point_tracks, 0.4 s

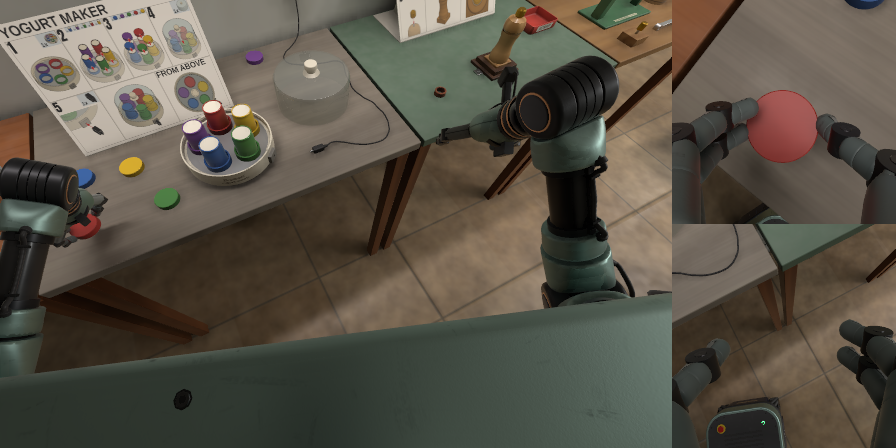R 255 -160 571, -1 -8 100, 100 -1 1, 86, tips 0 -52 146, 12 51 147, -12 51 147. L -549 -2 646, -47 24 85, 49 -73 48, 48, tips 0 34 145, 12 -28 146, -12 -35 147. Base. Camera 638, 0 -47 -88
0: (504.3, 123.5, 0.452)
1: (440.8, 139.3, 0.571)
2: (496.2, 138.8, 0.572)
3: (0.000, -0.052, 0.146)
4: (0.012, 0.051, 0.147)
5: (-0.012, 0.051, 0.147)
10: (64.1, 206.0, 0.545)
11: (94.5, 211.1, 0.663)
12: (66.3, 233.7, 0.630)
13: (0.000, 0.034, 0.145)
14: (0.012, -0.028, 0.146)
15: (-0.012, -0.035, 0.147)
base: (0.000, 0.000, 0.000)

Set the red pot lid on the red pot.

0: (504.5, 123.5, 0.452)
1: (440.8, 139.3, 0.571)
2: (496.3, 138.8, 0.572)
3: (0.000, -0.053, 0.145)
10: (89.8, 165.1, 0.541)
11: (118.0, 176.7, 0.659)
12: (94.4, 191.0, 0.636)
13: (0.000, 0.022, 0.143)
14: (0.012, -0.022, 0.145)
15: (-0.012, -0.021, 0.144)
